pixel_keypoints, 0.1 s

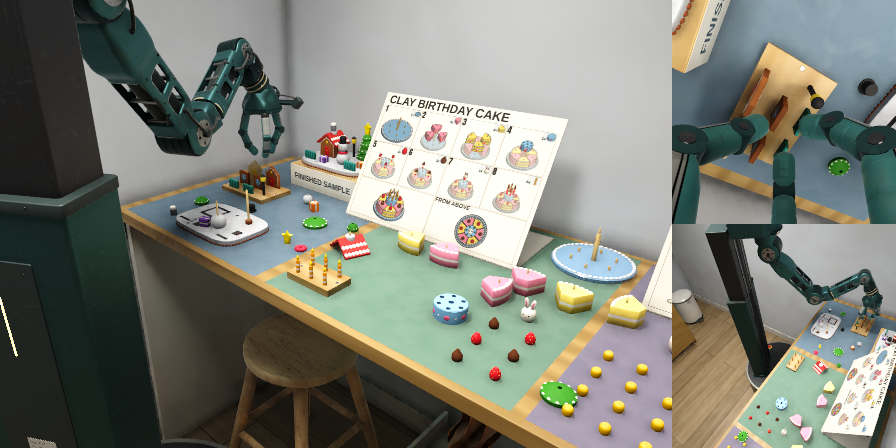R -180 -185 1349, -1 92 39, -68 28 -68, 28, tips 0 -23 152, 19 11 152, -20 11 153. Base. Camera 498, 0 -91 -41

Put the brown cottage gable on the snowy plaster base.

R430317516441385518425391515t500500500i500500500m500500500 B500500500
